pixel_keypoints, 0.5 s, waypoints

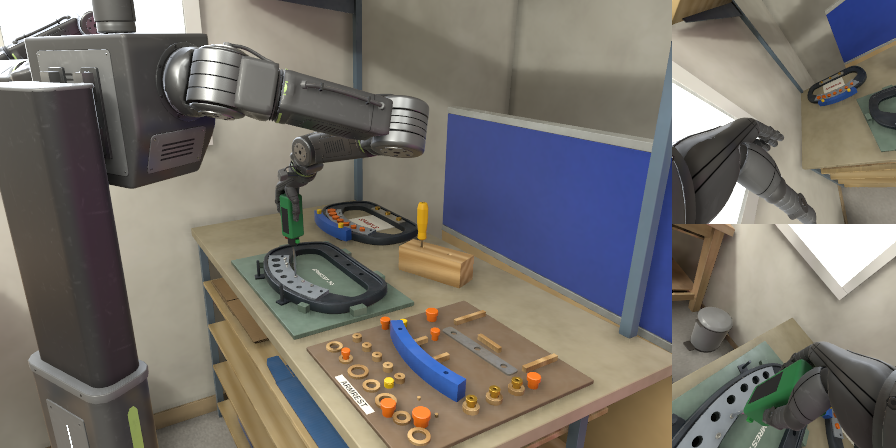R -115 -25 1277, 4 93 36, -61 -27 74, 37, tips 12 11 105, 18 60 106, 3 61 106, -12 62 102, -23 53 92. L -520 -347 1383, 3 94 33, -54 29 -79, 81, tips 13 10 103, 18 -89 104, 3 -90 105, -11 -90 102, -24 -88 86. Base. Camera 609, -2 -94 -33

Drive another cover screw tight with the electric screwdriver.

R449409497459483503447478490t509520496i499489498m500492498r501498500l500500500 L298233500 B500500500
